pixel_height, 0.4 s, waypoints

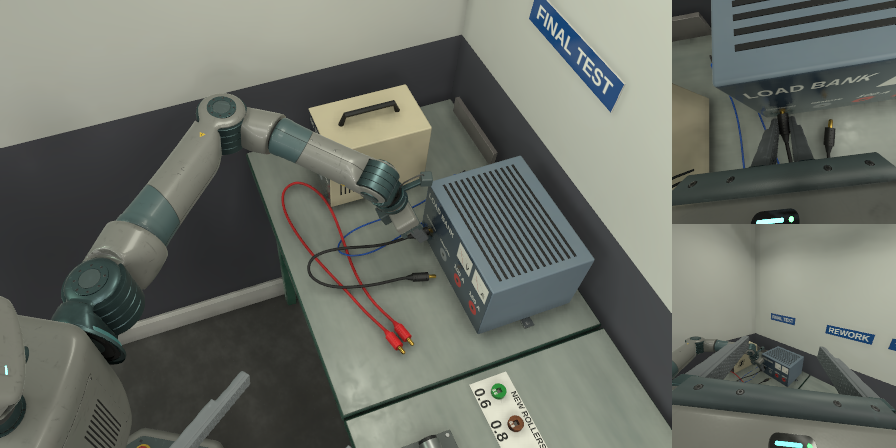R -57 668 223, 56 7 83, 82 6 -56, 128. L 177 1195 838, 42 90 15, 33 0 -94, 19. Base. Camera 1250, -1 81 59, 100 1 0

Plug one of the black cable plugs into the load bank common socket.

R291421582 L425229058501500497481 B500500500
